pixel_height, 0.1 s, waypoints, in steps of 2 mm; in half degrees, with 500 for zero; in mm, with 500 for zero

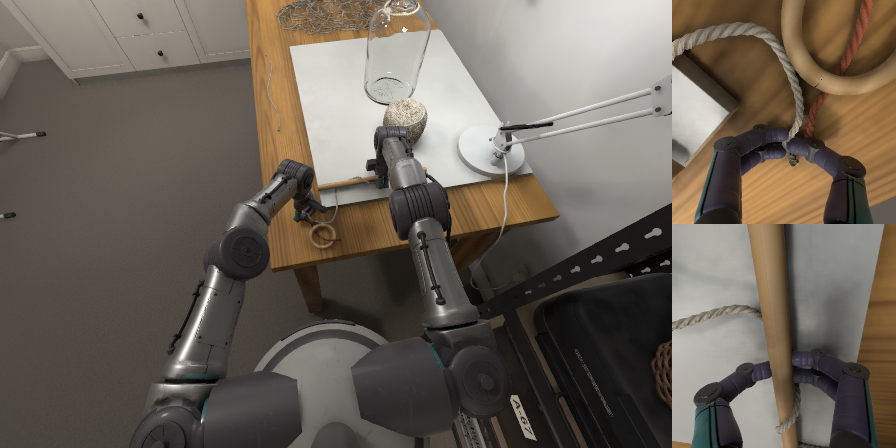R 115 641 483, -2 99 13, 20 13 -97, 11, tips 0 -12 84, 8 9 84, -8 9 85. L -74 664 387, 7 100 4, -62 7 -78, 0, tips 0 8 84, 8 -2 85, -8 -3 85. Camera 1413, 0 88 48, 100 0 0

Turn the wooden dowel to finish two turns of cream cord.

R377179386499500500489t500511493i500491495m500491495 L307210383500500500501t500494497i500505497m500506497
